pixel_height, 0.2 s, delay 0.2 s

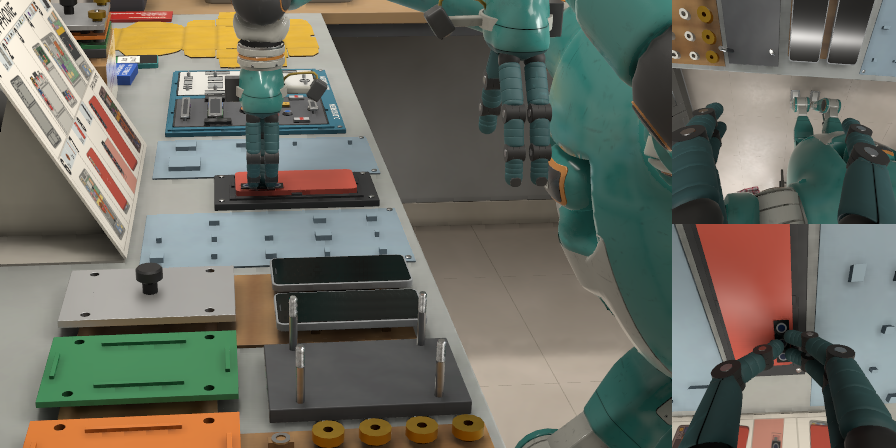R -92 498 1382, -1 100 0, 9 0 -100, 0, tips 0 -9 145, 12 8 147, -12 8 146. L 163 326 1000, 0 100 0, -11 0 99, 126, tips 0 75 145, 12 -74 147, -12 -74 147. Base. Camera 526, 0 38 93, 100 -1 0

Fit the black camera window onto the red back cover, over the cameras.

R261185013500500500499t500506498i500496499m500496498 L505142200 B500500500
